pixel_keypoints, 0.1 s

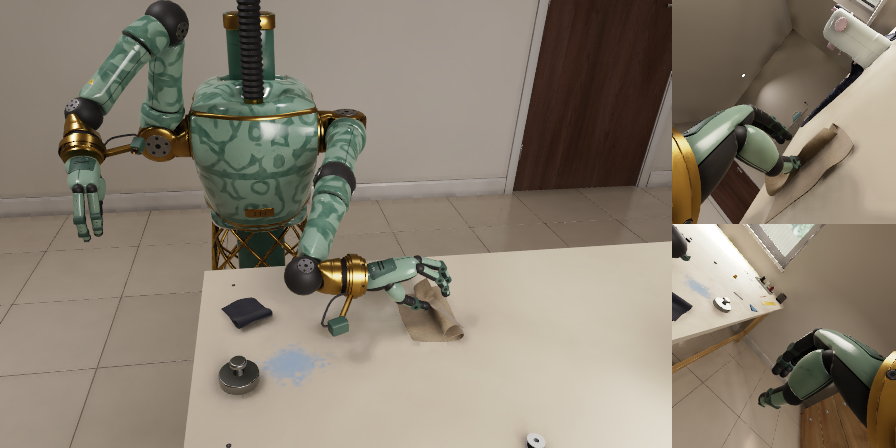R -353 12 780, 6 99 14, 24 13 -96, 25, tips 11 4 105, 17 36 99, 3 46 105. L 147 111 806, 71 55 44, -69 68 26, 26, tips 10 -21 104, 17 -58 106, 4 -62 105. Camera 505, 2 -88 -47

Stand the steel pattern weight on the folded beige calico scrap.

R249388500262508503256514497t500500500i500500500m500500500 L542544499582625501609589498t501504500i501492499m500494500
